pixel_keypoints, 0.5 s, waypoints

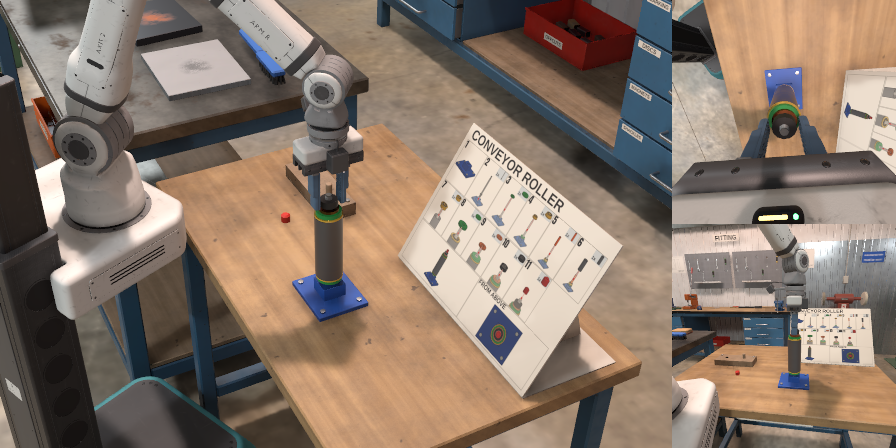R -13 -44 1641, 0 81 58, 89 -26 37, 38. Camera 1943, 0 -81 -59

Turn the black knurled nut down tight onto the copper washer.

R491371499483472494499447506
